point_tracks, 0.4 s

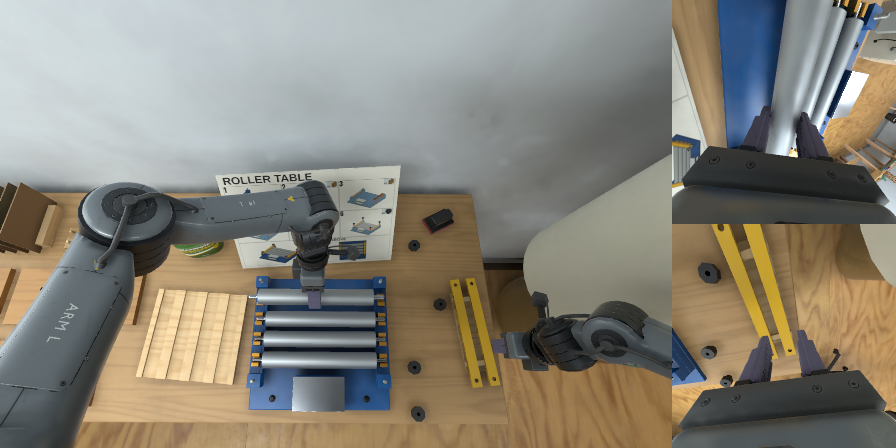R 390 278 747, 0 36 93, 100 0 0, 36. L -49 172 789, 0 76 65, -1 65 -76, 37. Base. Head 0 69. Camera 915, 0 -36 -93
0: (536.9, 344.3, 0.635)
1: (494.1, 345.3, 0.747)
2: (519.0, 345.3, 0.747)
10: (312.3, 260.6, 0.711)
11: (313.8, 304.7, 0.768)
12: (315.1, 285.3, 0.811)
base: (0.000, 0.000, 0.000)
head: (0.001, 1.198)

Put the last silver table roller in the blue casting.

0: (536.7, 344.7, 0.635)
1: (494.0, 345.5, 0.747)
2: (518.8, 345.5, 0.747)
10: (317.3, 265.0, 0.751)
11: (318.5, 304.7, 0.812)
12: (319.3, 289.7, 0.847)
